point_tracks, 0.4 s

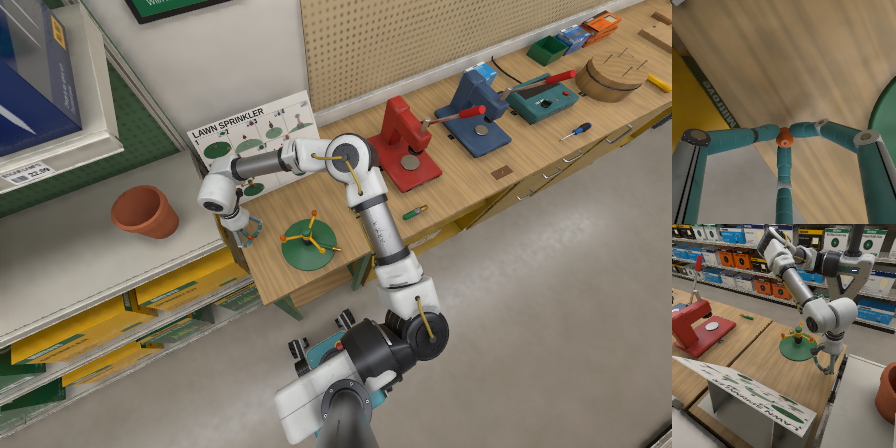R -302 47 936, 0 42 91, 84 49 -22, 12, tips 0 -11 199, 11 6 199, -11 7 199. Camera 907, 0 -42 -91
0: (238.2, 222.0, 0.828)
1: (245.9, 234.2, 0.940)
2: (252.9, 238.7, 0.933)
3: (0.000, -0.011, 0.199)
4: (0.011, 0.006, 0.199)
5: (-0.011, 0.007, 0.199)

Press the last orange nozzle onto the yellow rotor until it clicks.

0: (238.9, 221.1, 0.824)
1: (247.9, 234.3, 0.935)
2: (252.4, 237.1, 0.930)
3: (0.000, -0.003, 0.196)
4: (-0.002, 0.000, 0.194)
5: (0.003, -0.002, 0.193)
